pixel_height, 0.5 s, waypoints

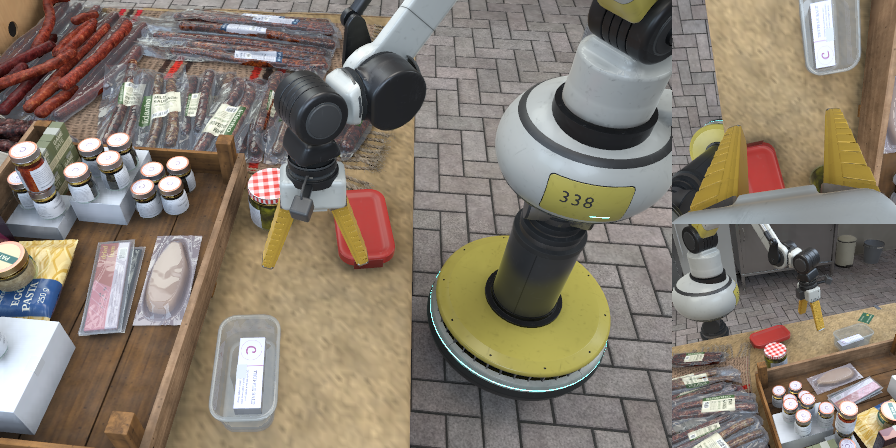R -32 670 541, 0 99 -12, -100 -1 -6, 111. Camera 769, 0 73 68, 100 0 0

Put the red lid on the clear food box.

R356204092512496500500
